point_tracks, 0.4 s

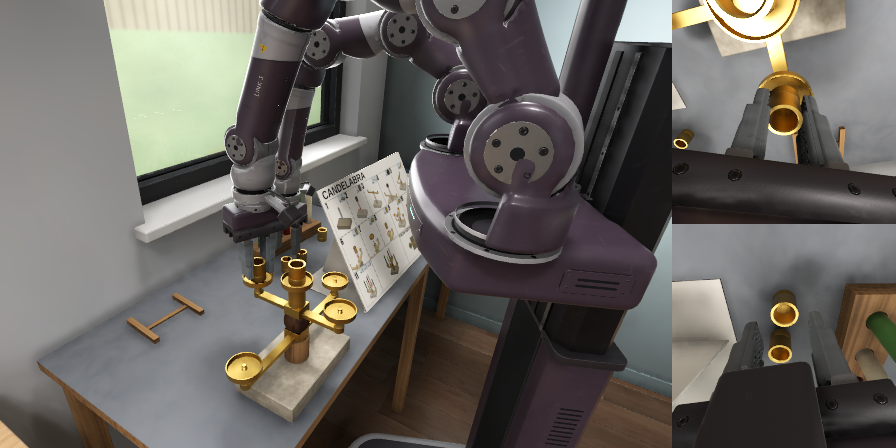R -128 58 1016, -4 90 44, -90 -23 37, 44. L -139 76 695, -5 90 44, -80 23 -56, 28. Base. Camera 582, 5 -90 -44
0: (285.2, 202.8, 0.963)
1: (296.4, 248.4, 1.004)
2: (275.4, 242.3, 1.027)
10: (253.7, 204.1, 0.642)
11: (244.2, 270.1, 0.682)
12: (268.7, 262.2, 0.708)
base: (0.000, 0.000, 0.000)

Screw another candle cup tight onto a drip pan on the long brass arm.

0: (285.2, 202.8, 0.962)
1: (296.4, 248.4, 1.003)
2: (275.4, 242.3, 1.027)
10: (253.2, 204.1, 0.641)
11: (246.5, 263.9, 0.699)
12: (266.3, 268.3, 0.690)
base: (0.000, 0.000, 0.001)
